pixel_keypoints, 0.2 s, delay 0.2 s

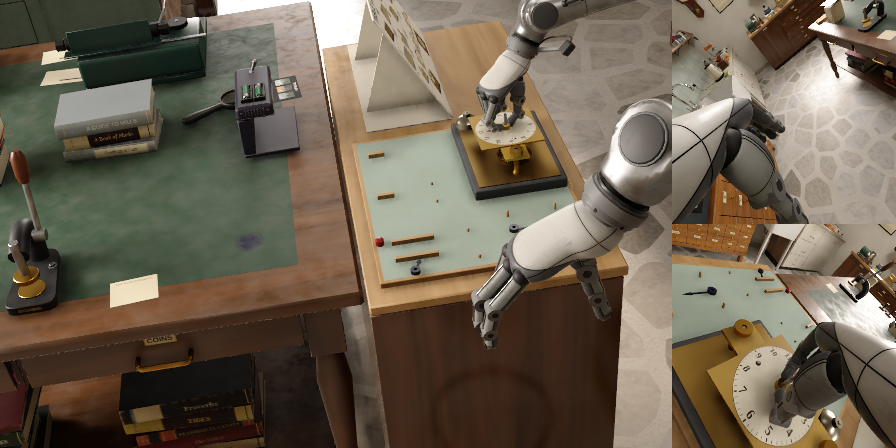R 336 -194 1989, 15 78 61, -84 42 -33, 4, tips 17 36 122, 19 65 122, 7 49 68, -11 46 61. L 220 94 1056, 13 79 60, 99 -16 -1, 104, tips 9 10 133, 25 -112 135, 6 -113 135, -11 -113 131. Base. Camera 1172, -13 -79 -60

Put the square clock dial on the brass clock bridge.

R664277501674349502660360500t499492500i499510501m500499507r500499506 L705498500763617500648644500 B500500500
